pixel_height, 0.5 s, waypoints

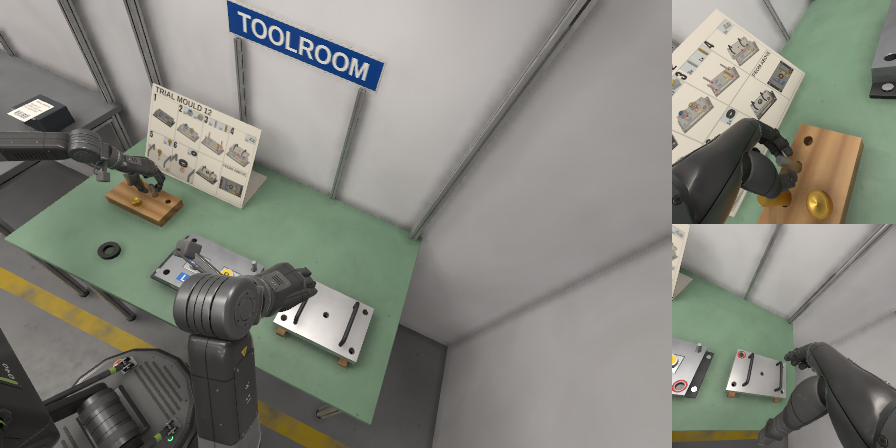R -10 548 210, 0 100 0, 68 0 74, 96, tips 15 -12 123, 21 106 124, 4 106 125, -13 107 122, -28 104 102. L -468 852 680, 0 100 0, -87 0 -50, 20, tips 15 -29 125, 24 -64 125, 6 -64 126, -10 -40 66, -21 -39 59. Base. Camera 927, 15 80 58, 98 -19 0

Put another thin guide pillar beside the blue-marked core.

R274298379500500500500 L150187075500500500480t500492500i500508500m500508500r500500500l500500500 B500500500
